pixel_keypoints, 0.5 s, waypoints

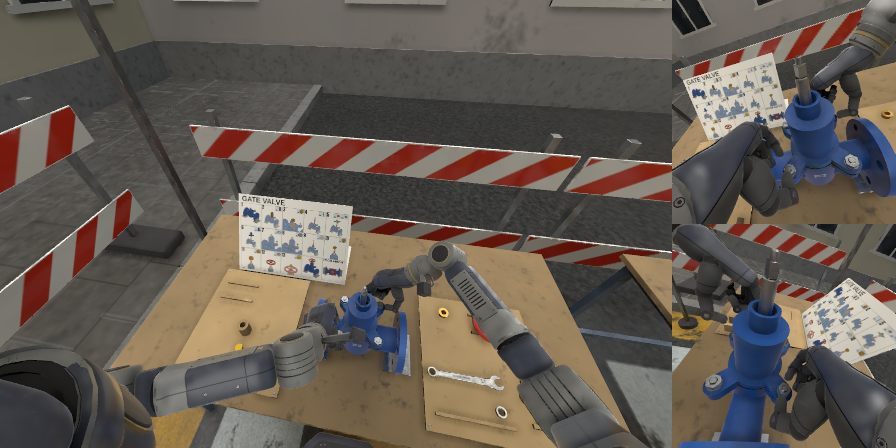R 121 230 715, -15 88 44, -89 -32 33, 14, tips 17 27 107, 17 67 108, 6 43 74, -10 40 66, -22 39 59. L 6 268 640, 34 64 69, 10 70 -70, 13, tips 18 -27 107, 17 -67 107, 6 -43 74, -10 -40 66, -22 -39 59. Base. Camera 1565, 0 -71 -70

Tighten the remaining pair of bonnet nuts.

R553570501547624502537619499t500505500i500495500m500500500r500500500l501500499 L483629500502670496501647504t500500500i500500500m500500500r500500500l500500500 B500500500
